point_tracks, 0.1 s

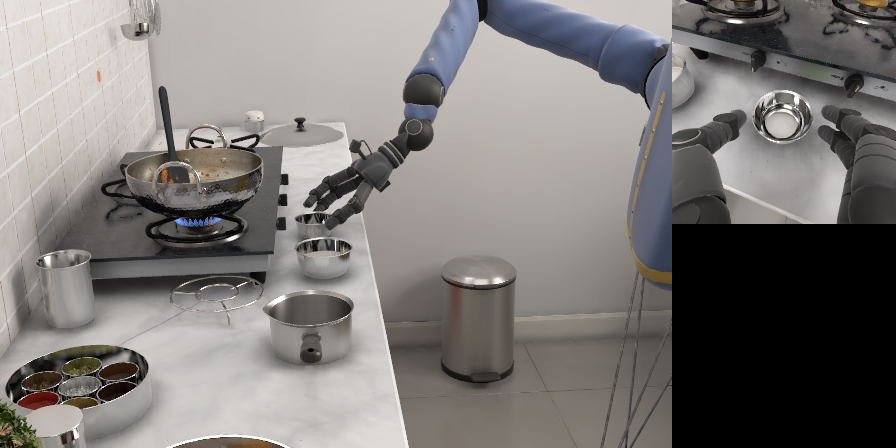R -25 -24 1970, -75 66 -5, -32 -30 90, 98, tips 0 -62 177, 15 59 178, -15 59 178. Base. Camera 658, -4 -95 -32
0: (365.3, 175.5, 1.977)
1: (332.3, 219.9, 1.917)
2: (315.3, 204.1, 2.023)
3: (0.000, -0.062, 0.177)
4: (0.015, 0.059, 0.178)
5: (-0.015, 0.059, 0.178)
base: (0.000, 0.000, 0.000)

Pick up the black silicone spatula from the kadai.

0: (370.3, 162.9, 1.972)
1: (337.4, 207.0, 1.912)
2: (320.1, 191.9, 2.019)
4: (0.015, 0.060, 0.178)
